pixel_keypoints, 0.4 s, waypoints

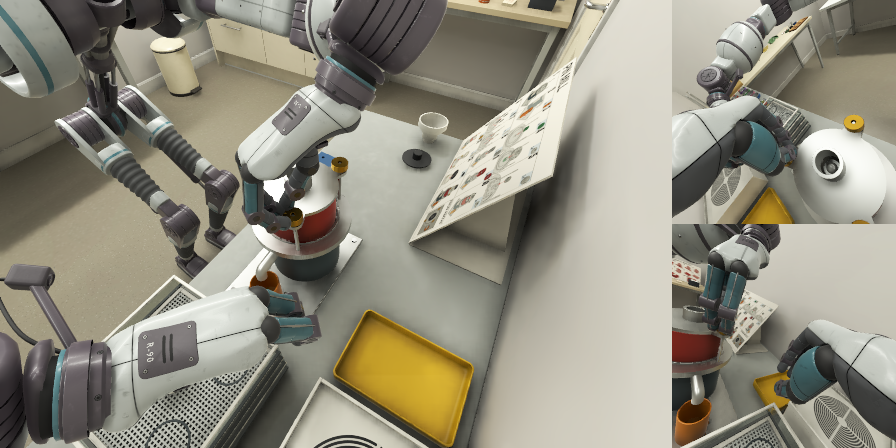R -66 123 363, 36 31 88, 89 -39 -23, 15, tips 21 40 153, 30 76 154, 6 75 154. L -66 -20 426, -2 65 76, 84 -41 36, 0, tips 36 -54 149, 34 -68 153, 9 -72 153. Base. Camera 540, 1 -63 -77

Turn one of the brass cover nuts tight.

R371654501431662502459647500t500500500i500500500m500500500 L442365504461473505445483501t491476490i497515494m499516492
